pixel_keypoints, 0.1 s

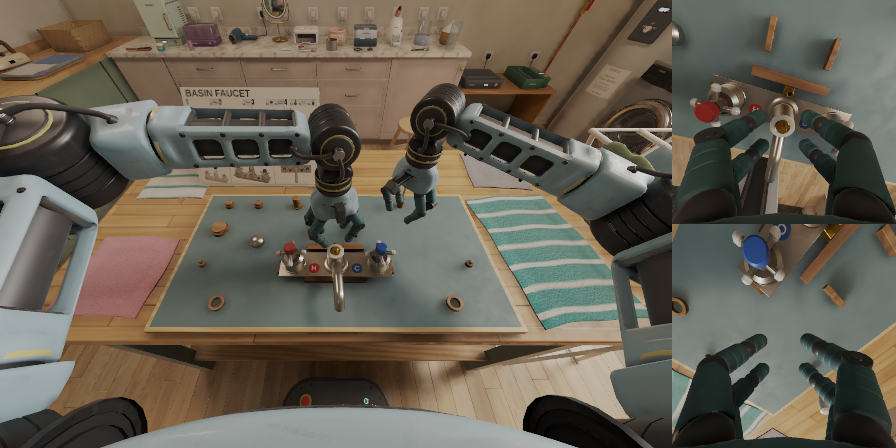R 158 -36 522, 0 62 78, -67 -58 46, 34, tips 19 -25 131, 19 25 131, -19 25 131, -19 -25 131. L -4 19 479, 0 63 78, 96 -21 17, 34, tips 19 25 131, 19 -25 131, -19 -25 131, -19 25 131. Base. Head 0 51. Camera 534, 0 -63 -78

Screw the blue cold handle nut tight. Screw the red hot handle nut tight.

R573427453571498464549482456t500501500i500500500m500500500r500500500 L488449499499499519480525478t500501500i500500500m500500500r500500500 B500500500
